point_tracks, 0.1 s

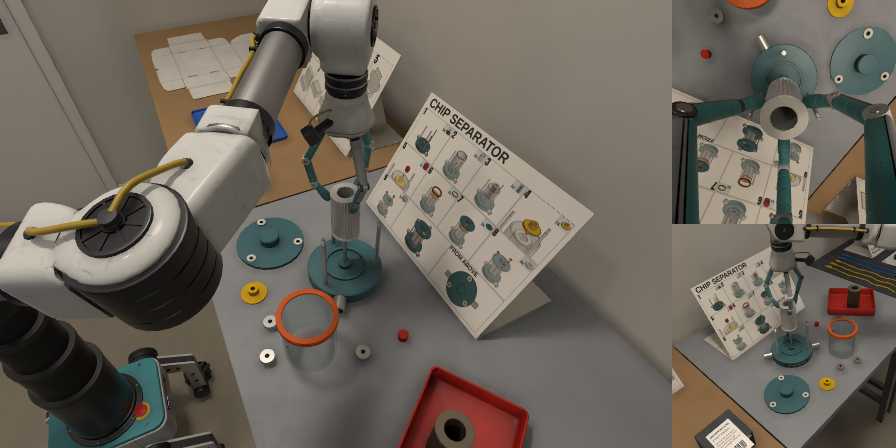R 17 -48 722, 1 70 72, -38 -66 65, 48, tips 0 -31 199, 26 15 199, -26 15 199. Base. Camera 705, -1 -70 -72
0: (344.9, 138.1, 0.636)
1: (352.4, 207.9, 0.700)
2: (337.2, 184.0, 0.744)
3: (0.000, -0.031, 0.199)
4: (0.026, 0.015, 0.199)
5: (-0.026, 0.015, 0.199)
base: (0.000, 0.000, 0.000)

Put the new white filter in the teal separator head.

0: (344.5, 171.4, 0.683)
1: (349.9, 231.1, 0.752)
2: (338.9, 212.5, 0.786)
3: (0.000, -0.018, 0.196)
4: (0.006, 0.004, 0.193)
5: (-0.007, 0.005, 0.193)
